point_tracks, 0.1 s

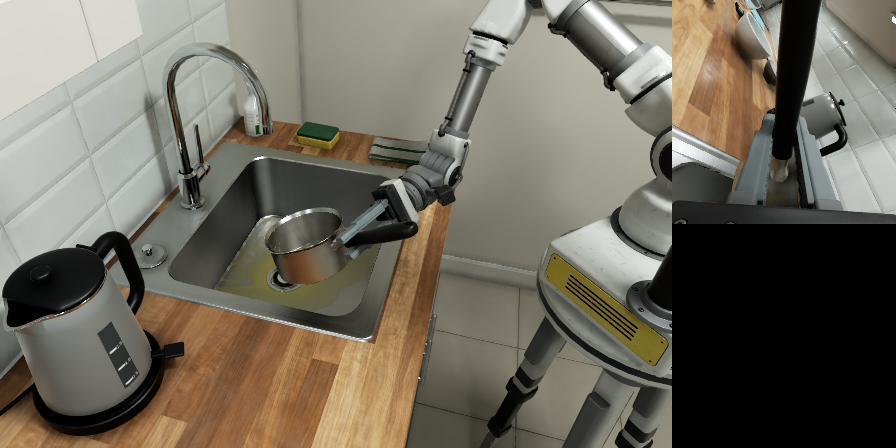R 20 33 801, -68 53 -51, -46 -85 -27, 18. Camera 682, 0 -77 -63
0: (395.9, 204.4, 0.863)
1: (353.6, 254.6, 0.807)
2: (342.4, 233.9, 0.796)

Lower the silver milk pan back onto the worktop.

0: (383.2, 229.7, 0.858)
1: (345.0, 280.4, 0.791)
2: (340.4, 270.1, 0.782)
